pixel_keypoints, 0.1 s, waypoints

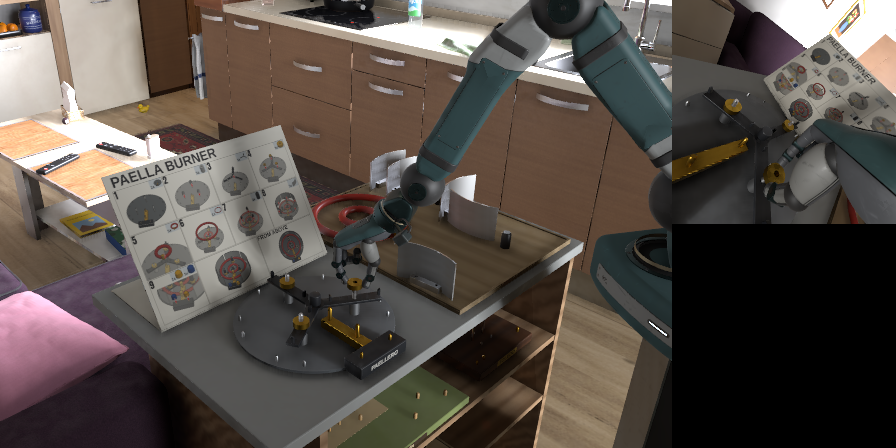R 33 103 1244, -1 89 46, -94 -17 31, 15, tips 15 24 124, 16 63 125, 7 45 63. Base. Camera 751, 1 -89 -46

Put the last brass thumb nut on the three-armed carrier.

R518505505521592506511588503t501511498i501489497m500500500 B500500500
